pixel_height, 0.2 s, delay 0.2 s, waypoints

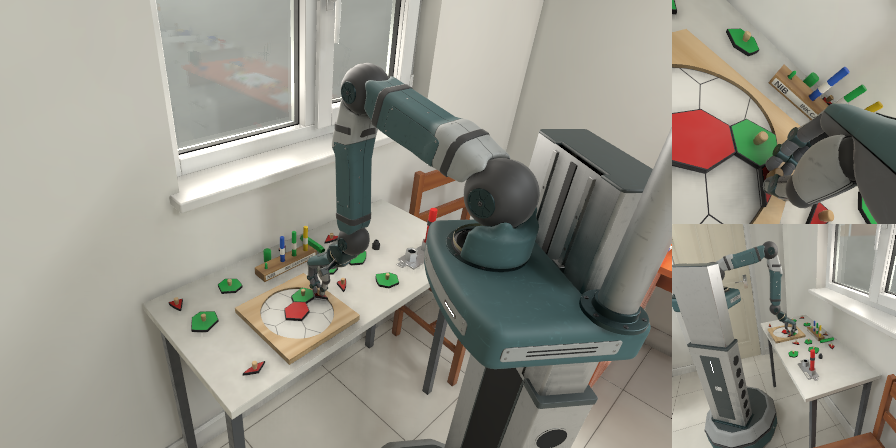R -11 815 983, 2 100 -5, -63 5 78, 5, tips 15 36 125, 24 56 125, 7 56 125. Base. Camera 859, 2 52 85, 100 -4 0

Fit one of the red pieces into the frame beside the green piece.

R318290037501499499495t500504499i500498500m500498499 B500500500
